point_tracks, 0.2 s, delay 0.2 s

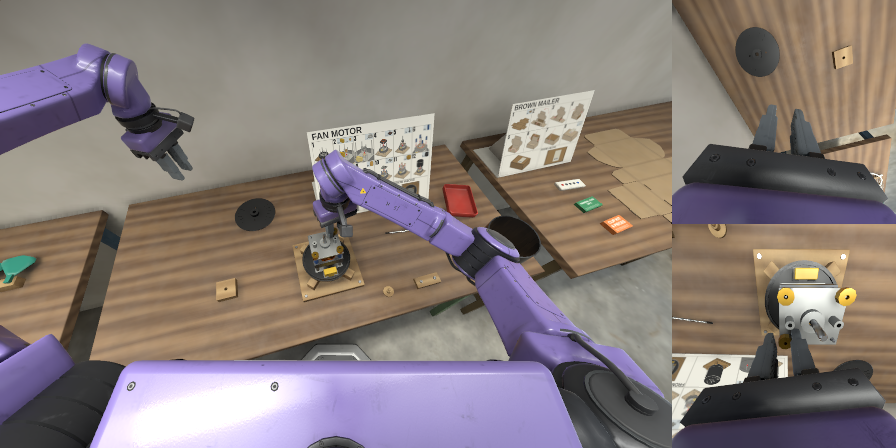R -3 15 640, -1 54 84, -90 36 -24, 23. L -375 -130 567, 1 54 84, -26 81 -52, 23. Base. Head 0 57. Camera 714, 0 -54 -84
0: (334.2, 201.3, 0.539)
1: (341.0, 225.8, 0.645)
2: (326.9, 231.6, 0.634)
10: (145.6, 124.7, 0.466)
11: (174.3, 175.3, 0.556)
12: (185.0, 163.0, 0.579)
base: (0.000, 0.000, 0.000)
head: (0.002, 1.001)

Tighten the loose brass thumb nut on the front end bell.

0: (333.7, 196.5, 0.523)
1: (338.8, 219.9, 0.633)
2: (328.6, 230.5, 0.615)
10: (145.4, 124.7, 0.466)
11: (174.1, 175.4, 0.556)
12: (184.8, 163.0, 0.579)
base: (0.000, 0.000, 0.001)
head: (0.002, 0.999)
